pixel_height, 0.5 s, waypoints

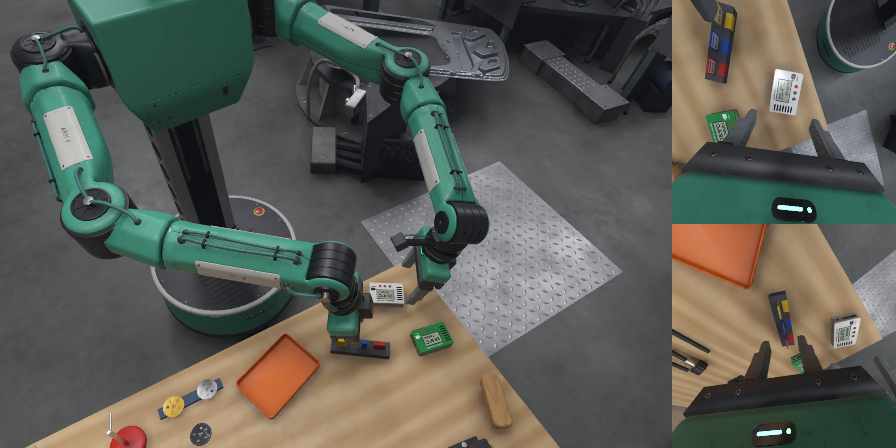R 67 761 341, 26 97 -2, 10 0 99, 40. L 185 781 461, -26 97 1, 2 0 100, 78. Camera 854, 3 79 61, 100 -4 0

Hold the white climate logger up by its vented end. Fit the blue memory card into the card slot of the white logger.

R357335070500500500480 L404286050500500500492
